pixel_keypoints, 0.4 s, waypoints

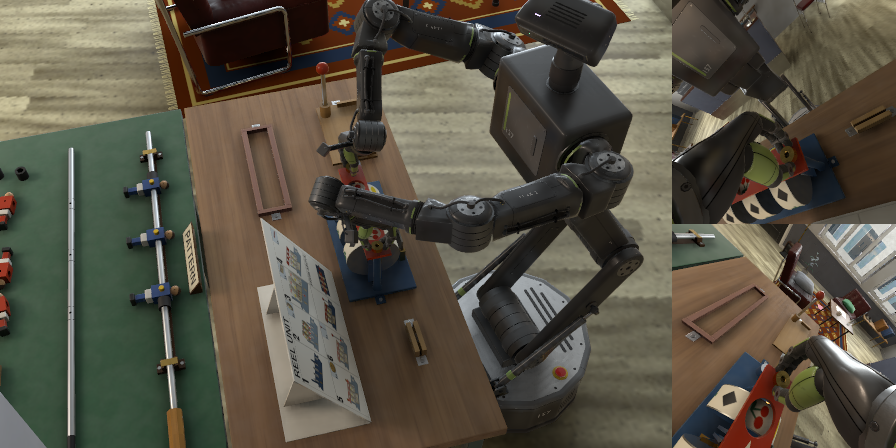R 36 -142 1880, 4 63 77, -30 -73 62, 19, tips 14 28 124, 23 62 125, 6 63 125, -10 43 56, -22 42 51. L 92 47 1720, 3 63 78, -95 25 -16, 19, tips 13 -29 124, 24 -63 125, 6 -62 124, -10 -43 56, -22 -42 51. Base. Camera 2392, -4 -63 -77

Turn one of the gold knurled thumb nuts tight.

R512360499518422499509404500t500496500i500505500m500505500r500500500l501499500 L540480500531535498549525501t500504500i500495500m500496500r500500500l500500500 B500500500
